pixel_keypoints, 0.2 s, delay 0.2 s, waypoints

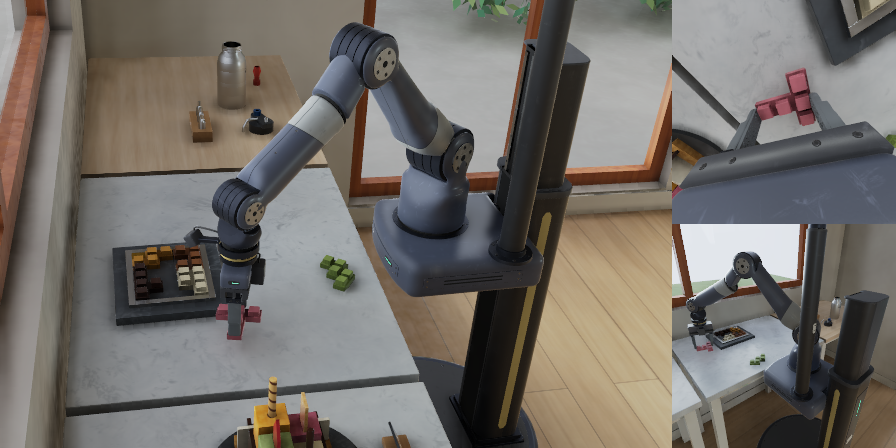R -173 159 1546, -7 85 51, 4 -51 86, 71. Base. Camera 1836, 6 -85 -52

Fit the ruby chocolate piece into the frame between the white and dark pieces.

R382523517363621525402595508 B500500500
